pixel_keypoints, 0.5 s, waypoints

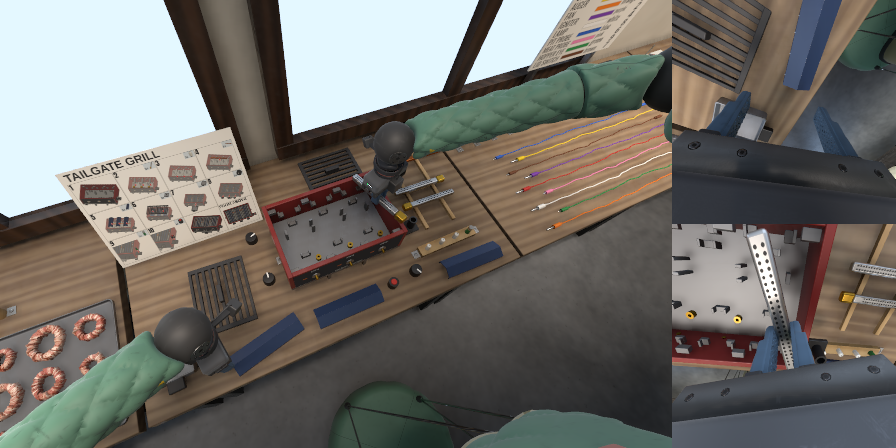R 116 -74 857, -4 47 88, 73 -59 34, 17. L -262 281 715, -4 47 88, 60 72 -35, 80. Base. Camera 905, 4 -47 -88

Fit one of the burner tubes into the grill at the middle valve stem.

R499447492494487497501482488 L366674499 B500500500
